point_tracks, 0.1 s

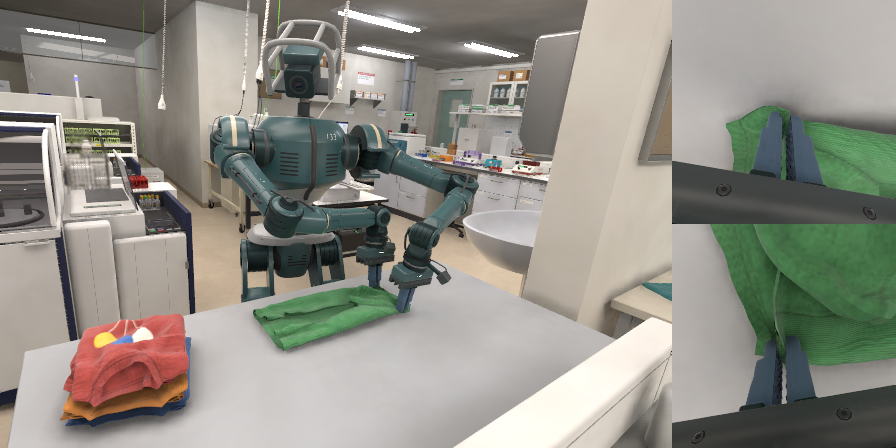R 114 184 1119, -3 99 14, -82 6 -56, 6. L 178 221 1004, -20 92 34, -82 3 -57, 6. Base. Camera 1292, 6 -96 -27
0: (375.0, 245.3, 1.102)
1: (376.5, 284.0, 1.126)
2: (369.9, 285.3, 1.112)
10: (413.4, 265.8, 0.963)
11: (397.9, 305.9, 0.997)
12: (404.9, 304.4, 1.012)
base: (0.000, 0.000, 0.000)

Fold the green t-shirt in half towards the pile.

0: (373.0, 242.7, 1.095)
1: (375.1, 281.6, 1.120)
2: (368.1, 283.0, 1.105)
10: (412.2, 263.0, 0.957)
11: (397.8, 303.3, 0.993)
12: (403.3, 302.0, 1.004)
